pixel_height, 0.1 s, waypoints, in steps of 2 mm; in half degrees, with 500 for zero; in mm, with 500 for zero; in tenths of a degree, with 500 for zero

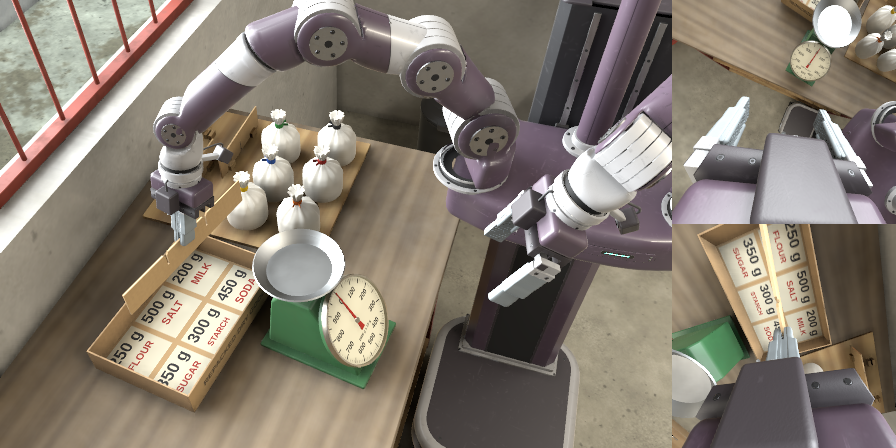R -269 868 742, -11 98 -17, -85 -1 53, 2. L 206 665 520, -46 88 5, 10 0 100, 94. Base. Camera 1862, -1 75 66, 100 1 0

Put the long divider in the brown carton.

R178264482499497501498 L500262599 B500500500
